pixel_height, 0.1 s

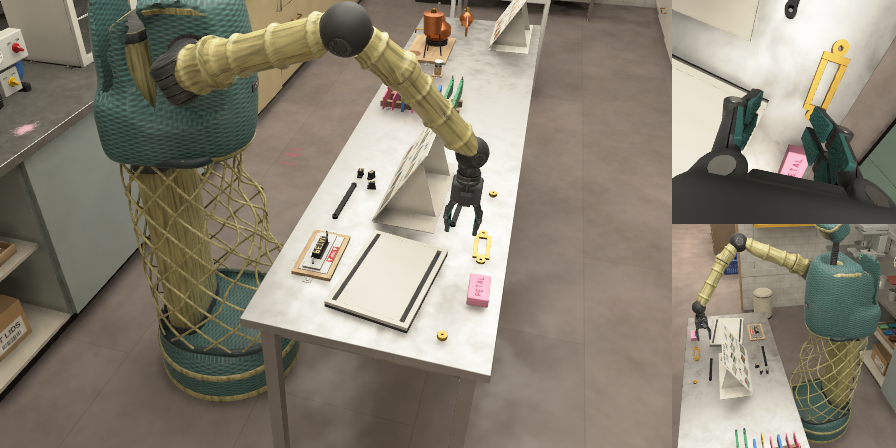R 344 1044 1394, 0 100 0, 97 0 -26, 63. Base. Camera 1149, 0 60 80, 100 1 0

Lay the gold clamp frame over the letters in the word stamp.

R476223091499499498500 B500500500
